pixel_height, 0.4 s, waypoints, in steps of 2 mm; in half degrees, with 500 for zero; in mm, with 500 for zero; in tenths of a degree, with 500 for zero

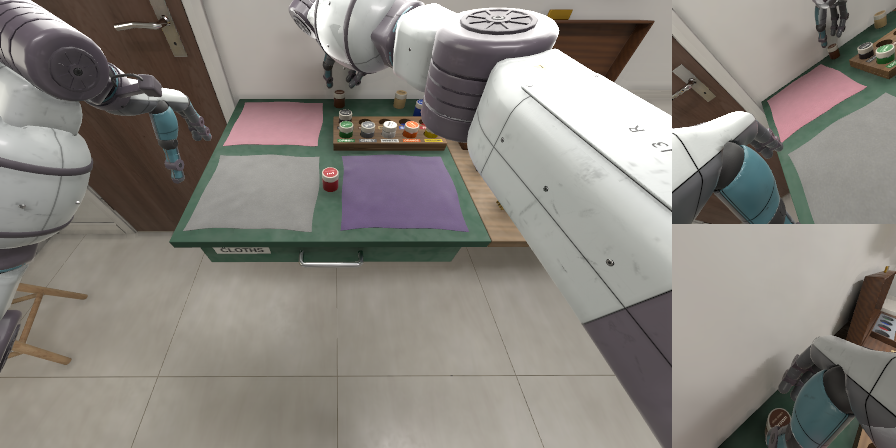R 15 339 840, -15 94 31, 91 1 41, 48, tips 22 24 153, 30 92 155, 6 93 155. L -312 325 450, 0 100 0, -2 0 -100, 119, tips 21 13 152, 30 -130 154, 6 -130 154. Base. Camera 1221, 0 79 62, 100 0 0

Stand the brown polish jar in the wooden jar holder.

R339090424501500500499t500500500i500499500m500500500 L190151448500500500500 B500500500
